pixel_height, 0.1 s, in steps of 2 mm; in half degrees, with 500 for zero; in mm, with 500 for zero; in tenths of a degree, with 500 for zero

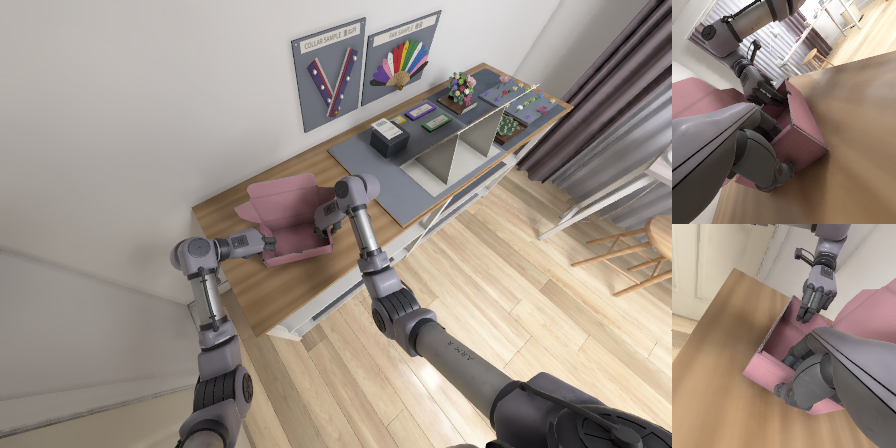R -26 675 339, 0 100 -3, -98 -1 -22, 3, tips 13 38 124, 21 56 123, 5 56 123, -12 43 56, -28 40 51. L -228 677 285, 17 93 32, -91 27 -31, 17, tips 15 -34 123, 22 -65 124, 5 -66 126, -12 -44 57, -28 -40 51. Base. Camera 1490, 0 87 49, 100 0 0

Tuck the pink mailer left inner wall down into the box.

R328234406500500500497t505532484i499487494m500482489r500499501l500500500 L266249405508498498499t500499499i500500500m500500500r500500500l500500500 B500500500
